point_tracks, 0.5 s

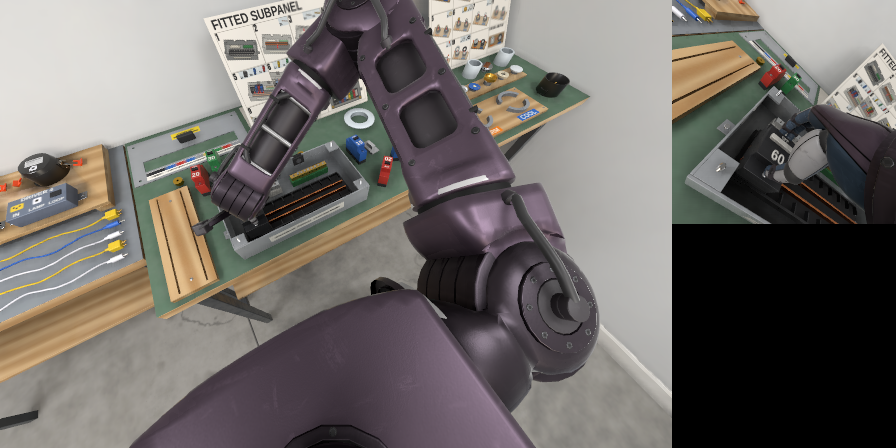R -196 -28 511, -1 48 88, -50 -77 41, 41, tips 12 13 105, 20 66 106, 6 66 106, -9 36 47, -19 35 43. Base. Camera 1364, 0 -47 -88
0: (227.5, 175.8, 0.406)
1: (253.7, 220.7, 0.499)
2: (244.6, 200.8, 0.524)
3: (0.012, 0.013, 0.105)
4: (0.020, 0.066, 0.106)
5: (0.006, 0.066, 0.106)
6: (-0.009, 0.036, 0.047)
7: (-0.019, 0.035, 0.043)
base: (0.000, 0.000, 0.000)

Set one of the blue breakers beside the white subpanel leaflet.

0: (227.2, 175.4, 0.404)
1: (255.2, 224.1, 0.493)
2: (243.0, 197.5, 0.526)
3: (0.013, 0.003, 0.105)
4: (0.020, 0.076, 0.105)
5: (0.005, 0.075, 0.106)
6: (-0.009, 0.034, 0.051)
7: (-0.018, 0.033, 0.048)
